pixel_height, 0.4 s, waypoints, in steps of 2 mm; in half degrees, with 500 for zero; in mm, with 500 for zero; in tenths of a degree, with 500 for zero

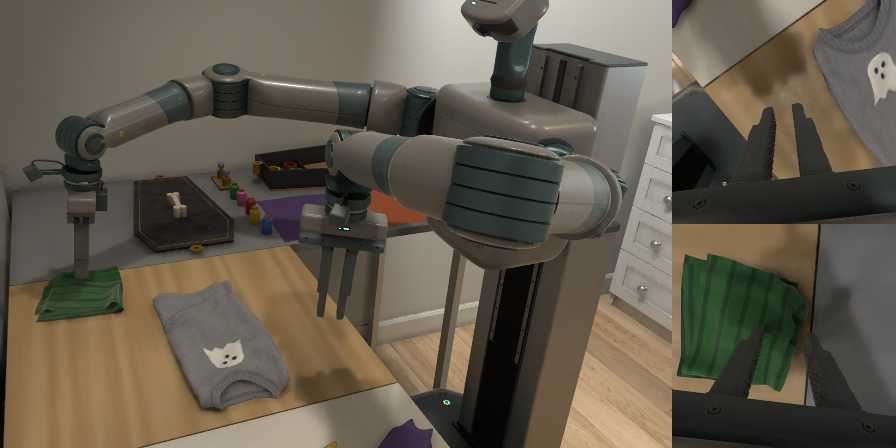R -464 623 1093, -10 99 -4, -31 0 95, 46. L 23 550 866, -8 100 -3, -100 -8 2, 20. Base. Camera 1423, 2 42 91, 100 -6 0

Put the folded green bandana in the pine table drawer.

R082275388500502499500 L330308436 B500500500
